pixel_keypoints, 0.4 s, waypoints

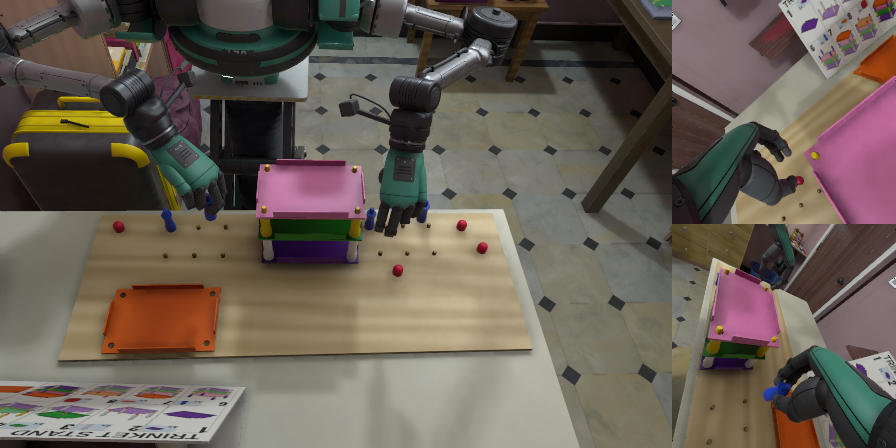R -227 -40 869, -6 61 79, 84 46 -29, 9, tips 15 34 124, 24 58 126, 6 57 125, -10 40 59, -21 40 54. L 86 -13 882, -8 54 84, 7 -83 55, 28, tips 15 -26 124, 24 -68 125, 6 -68 125, -10 -40 66, -21 -39 60. Camera 862, 5 -60 -80

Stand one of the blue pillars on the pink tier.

R405357441407435446416441449t501511496i498493497m500495498r500501498l500501498 L553399604542446591540478588t500500500m500500500r500500500l500500500
